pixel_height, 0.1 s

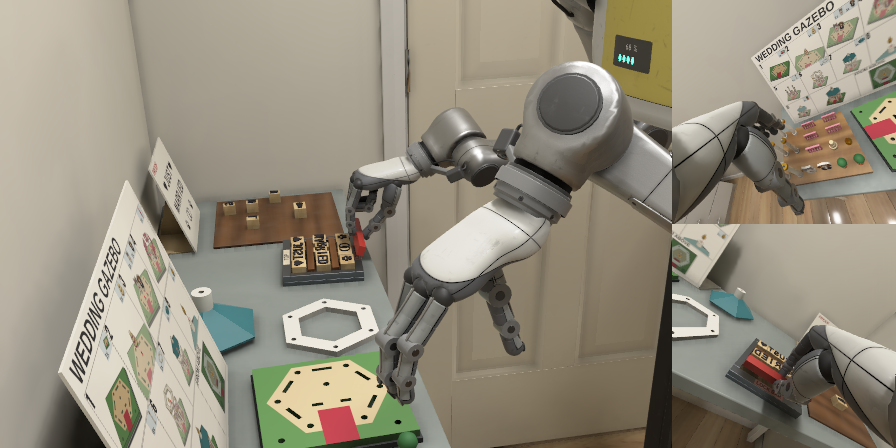R 16 534 1214, -35 94 -2, -94 -35 -6, 0, tips 17 40 134, 17 63 135, 7 48 68, -12 46 60. L 85 379 574, 0 100 0, 91 0 41, 104, tips 9 10 133, 25 -112 135, 6 -113 135, -11 -113 131. Base. Camera 596, -2 39 92, 100 5 0

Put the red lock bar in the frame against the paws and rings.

R359229061500500500500t501511497i502490497m500500500r500500500 L452355218500500500500 B500500500
